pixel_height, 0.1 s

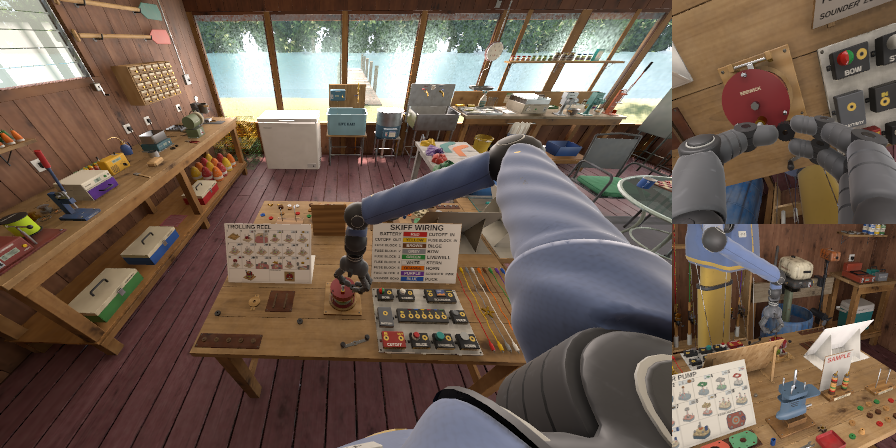R 65 792 554, 0 100 0, 92 0 -38, 12, tips 0 -18 159, 15 16 161, -15 17 160. Base. Camera 936, 0 63 77, 100 0 0

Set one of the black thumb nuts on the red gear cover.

R351286138500501500488t500511493i500489493m500491495 B500500500
